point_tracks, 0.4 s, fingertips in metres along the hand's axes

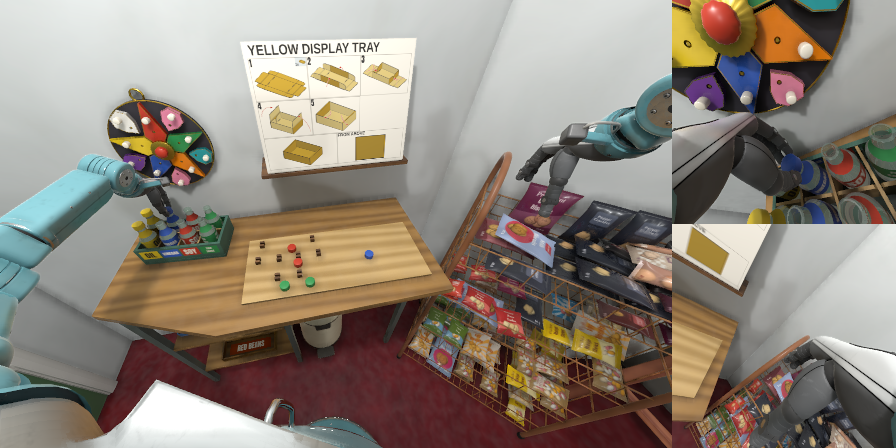R 382 -63 432, 0 72 70, 26 -67 69, 96, tips 15 -12 123, 21 106 124, 4 106 125. L -527 -46 693, 1 69 72, 48 63 -61, 22, tips 15 -28 124, 22 -66 126, 4 -64 126. Base. Camera 594, 0 -72 -70
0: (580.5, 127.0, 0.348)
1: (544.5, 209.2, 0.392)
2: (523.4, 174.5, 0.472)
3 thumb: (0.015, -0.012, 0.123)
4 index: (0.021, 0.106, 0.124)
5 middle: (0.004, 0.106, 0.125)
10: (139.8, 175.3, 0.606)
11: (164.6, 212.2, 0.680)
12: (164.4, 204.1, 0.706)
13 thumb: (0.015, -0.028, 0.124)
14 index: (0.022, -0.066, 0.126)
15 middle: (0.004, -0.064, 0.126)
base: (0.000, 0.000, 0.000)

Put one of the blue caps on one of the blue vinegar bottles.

0: (580.4, 127.1, 0.349)
1: (544.5, 209.2, 0.392)
2: (523.4, 174.5, 0.472)
10: (140.1, 175.6, 0.607)
11: (164.8, 213.6, 0.677)
12: (164.5, 203.2, 0.710)
13 thumb: (0.015, -0.020, 0.124)
14 index: (0.022, -0.073, 0.126)
15 middle: (0.004, -0.073, 0.126)
